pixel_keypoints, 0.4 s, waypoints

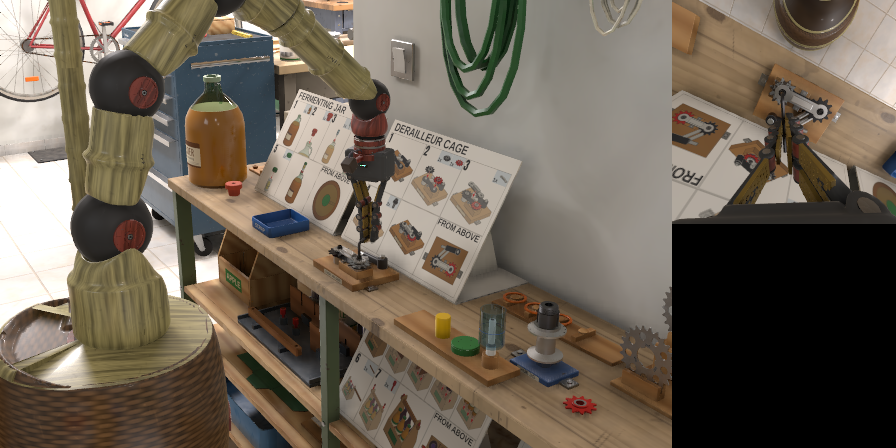R 72 17 1732, 2 94 34, -87 -15 47, 3. Base. Camera 708, -1 -94 -35

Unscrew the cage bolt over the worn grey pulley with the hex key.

R515427503518509507510510498 B500500500
